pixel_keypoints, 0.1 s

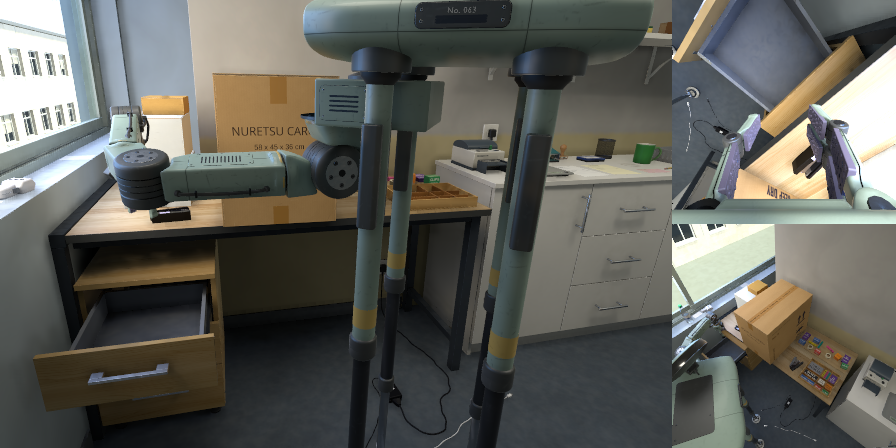R -532 -44 1162, -4 89 46, -86 -26 44, 60. Base. Camera 1194, 2 -94 -33

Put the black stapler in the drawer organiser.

R305405545318471534305460543 B500500500
